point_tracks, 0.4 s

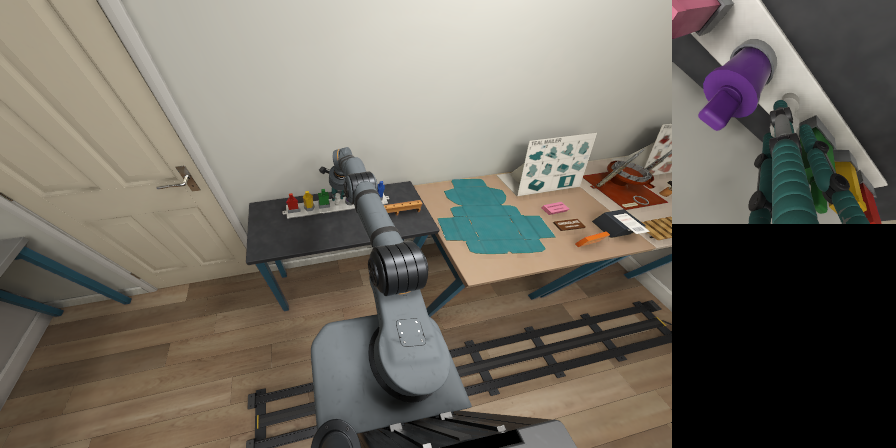R 6 -144 1143, -7 37 93, 26 91 -34, 34. Base. Head -9 52. Camera 887, 0 -61 -79
0: (338.3, 182.2, 1.032)
1: (334.8, 190.3, 1.152)
2: (337.6, 199.3, 1.134)
base: (0.000, 0.000, 0.000)
head: (-0.163, 0.909)

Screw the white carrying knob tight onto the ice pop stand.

0: (338.5, 181.7, 1.032)
1: (336.8, 190.0, 1.153)
2: (335.4, 198.6, 1.134)
